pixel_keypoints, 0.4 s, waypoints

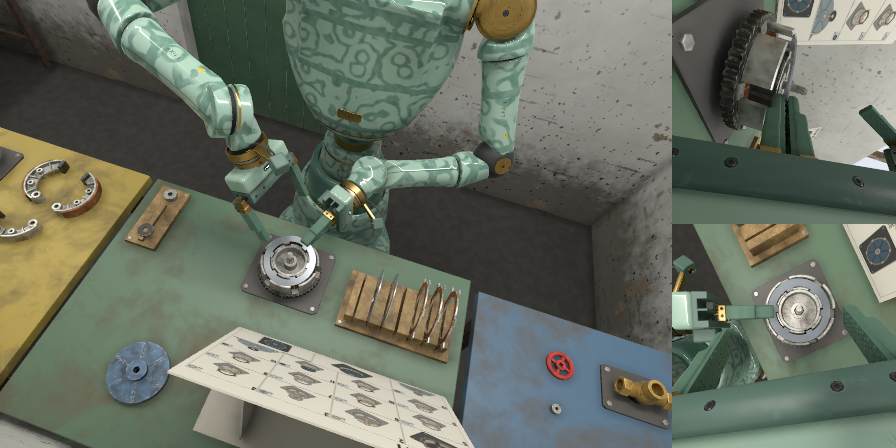R -97 -22 738, 32 70 63, -52 69 -51, 110. L -59 35 847, -66 69 -29, -2 -40 -92, 2. Base. Camera 807, 10 -54 -84

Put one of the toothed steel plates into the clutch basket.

L508465500471518491473528508 B500500500
